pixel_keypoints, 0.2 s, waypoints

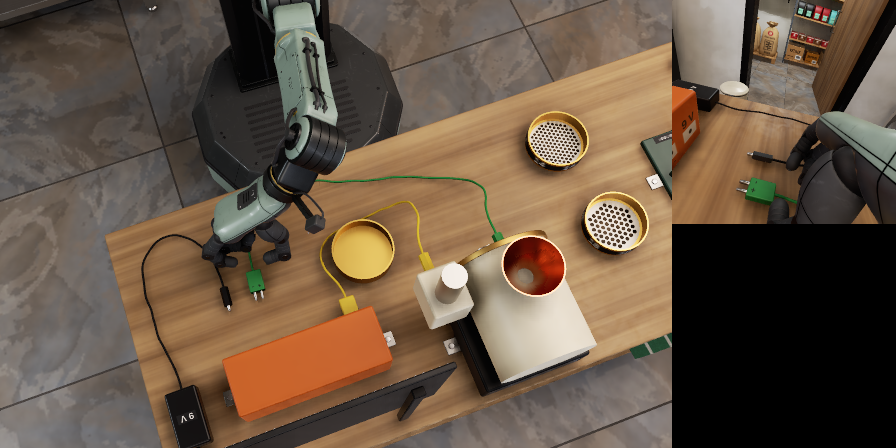R -137 63 1207, 5 64 77, -99 10 -2, 23, tips 22 27 129, 23 86 130, 8 53 90, -13 48 80. Base. Camera 1187, -2 -34 -94

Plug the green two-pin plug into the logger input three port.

R404485500429554500401559500t500500500i500500500m500500500r500500500 B500500500
